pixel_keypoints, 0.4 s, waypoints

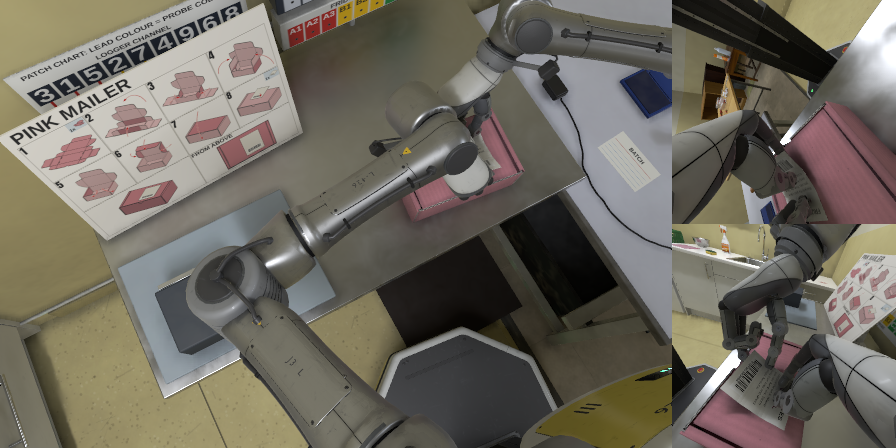R 226 -150 971, 17 57 80, -93 37 -7, 0, tips 17 40 132, 18 63 133, 7 48 72, -11 44 64. L 223 -97 945, 30 -22 93, -55 -84 -2, 9, tips 16 -32 134, 16 -68 136, 7 -47 80, -11 -44 71. Base. Camera 975, 0 -28 -96

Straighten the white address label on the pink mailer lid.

R612274496619350496604358496t499492503i499507503m499500505r500500506 L619431500621403500631428500t500500500i500500500m500501499r500500500 B500500500
